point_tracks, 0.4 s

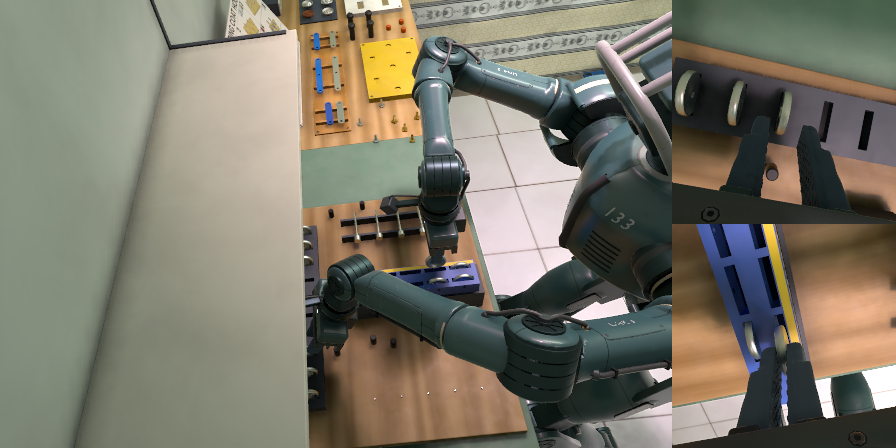R 187 56 1006, 11 63 77, -6 -77 64, 6. L -41 212 984, -31 62 72, -6 -77 64, 22. Base. Camera 969, -11 -63 -77
0: (437.7, 211.6, 0.914)
1: (436.4, 258.9, 0.998)
2: (433.8, 247.5, 1.015)
10: (333.0, 305.5, 0.898)
11: (312.2, 328.5, 0.998)
12: (312.9, 349.6, 0.971)
base: (0.000, 0.000, 0.000)

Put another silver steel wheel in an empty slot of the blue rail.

0: (436.6, 218.8, 0.928)
1: (435.0, 263.6, 1.014)
2: (433.1, 254.8, 1.027)
10: (330.6, 309.6, 0.907)
11: (310.2, 332.0, 1.007)
12: (310.9, 353.0, 0.980)
